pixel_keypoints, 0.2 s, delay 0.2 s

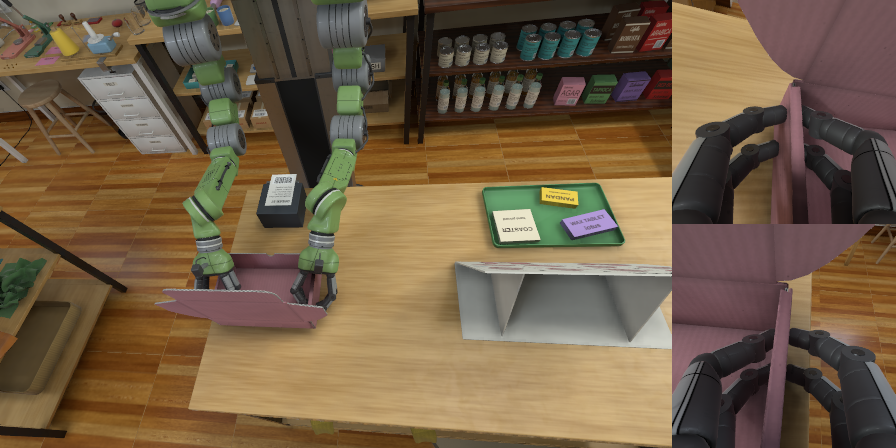R -292 209 878, 10 98 17, -99 9 7, 3, tips 19 -9 143, 18 9 143, -18 6 142, -18 -13 144. L -53 198 823, -12 98 13, -99 -12 -2, 4, tips 18 15 144, 18 -4 141, -18 -10 142, -18 10 143. Base. Camera 829, -14 -54 -83

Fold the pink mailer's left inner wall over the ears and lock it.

R376554500386623500381622500t500523485i500468479m500471480r500535478 L473559534475629535481630531t501491497i500504498m500509497r500491495 B500500500
